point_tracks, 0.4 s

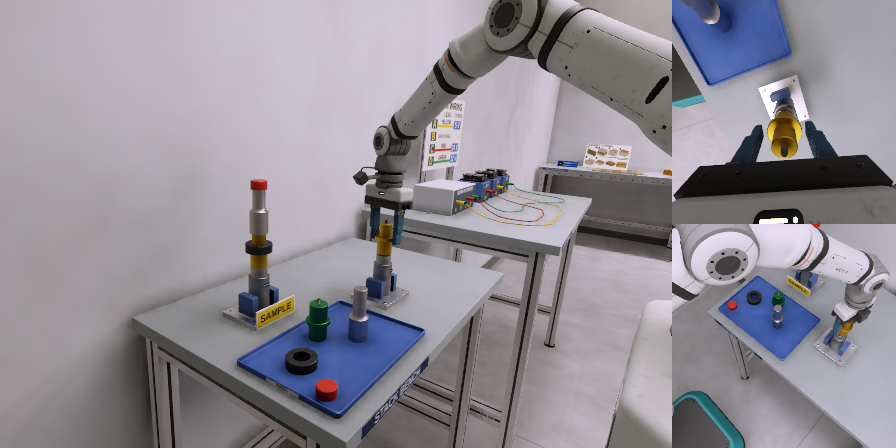R 119 29 968, -4 97 24, -65 -20 73, 60. Base. Camera 417, 5 -97 -24
0: (387.9, 185.7, 0.940)
1: (397.0, 239.1, 0.939)
2: (372.5, 231.6, 0.997)
base: (0.000, 0.000, 0.000)

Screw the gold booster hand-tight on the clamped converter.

0: (387.5, 186.6, 0.940)
1: (400.8, 237.4, 0.963)
2: (367.5, 234.8, 0.974)
